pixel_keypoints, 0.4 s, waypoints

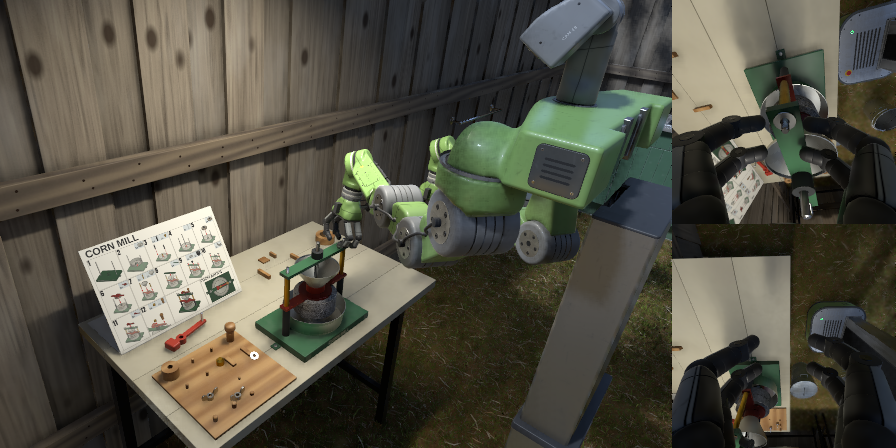R 290 6 1519, -16 92 36, 76 35 -55, 53, tips 18 -35 146, 18 35 146, -18 35 146, -18 -35 146. L 7 61 1411, -24 91 33, 56 41 -72, 36, tips 18 26 131, 18 -26 130, -18 -25 131, -18 25 131. Base. Camera 932, 7 -89 -46

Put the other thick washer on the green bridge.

R596450500577495502598508498t500499500i500501500m500500500r500500500 L511468495507528498497518493t500500500i500500500m500500499r500500500 B500500500
